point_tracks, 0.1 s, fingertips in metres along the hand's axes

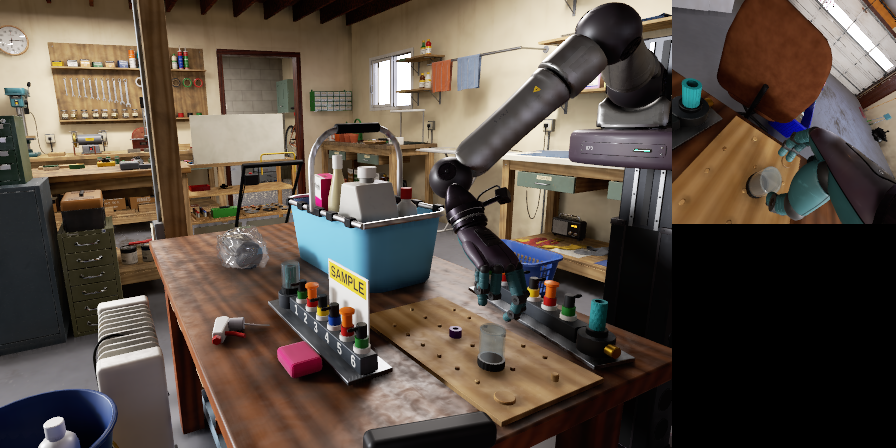R 274 138 770, 3 97 23, 41 19 -89, 52, tips 15 13 125, 24 80 125, 7 80 125, -10 40 66, -21 39 60. Base. Camera 435, -3 -97 -22
0: (499.6, 236.2, 0.743)
1: (481.1, 297.2, 0.802)
2: (511.9, 312.2, 0.738)
3 thumb: (0.015, 0.013, 0.125)
4 index: (0.024, 0.080, 0.125)
5 middle: (0.007, 0.080, 0.125)
6 ring: (-0.010, 0.040, 0.066)
7 little: (-0.021, 0.039, 0.060)
base: (0.000, 0.000, 0.000)

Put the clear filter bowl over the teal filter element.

0: (494.5, 238.9, 0.742)
1: (476.0, 299.9, 0.800)
2: (506.8, 315.1, 0.737)
3 thumb: (0.015, 0.013, 0.124)
6 ring: (-0.010, 0.040, 0.065)
